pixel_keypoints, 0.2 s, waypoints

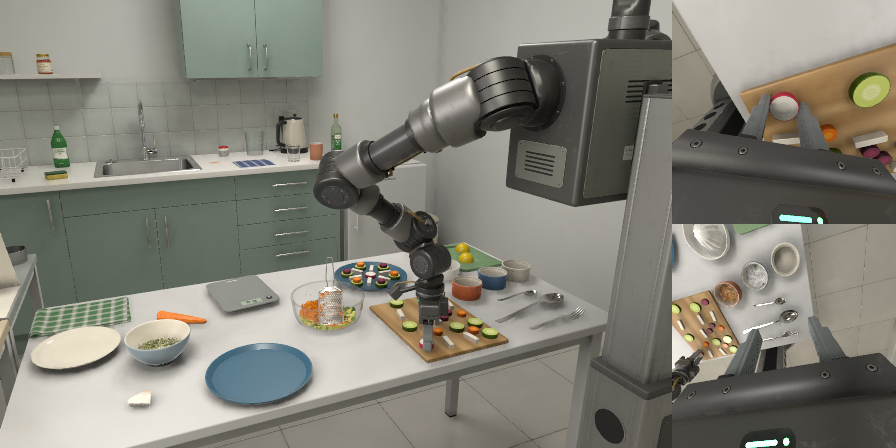R 593 -158 1520, 1 96 29, 93 -11 34, 60. L 222 286 1251, 1 96 29, 14 -28 95, 35. Base. Camera 665, -1 -96 -29

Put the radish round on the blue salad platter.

R702358500 L583590488581651486582665491 B500500500
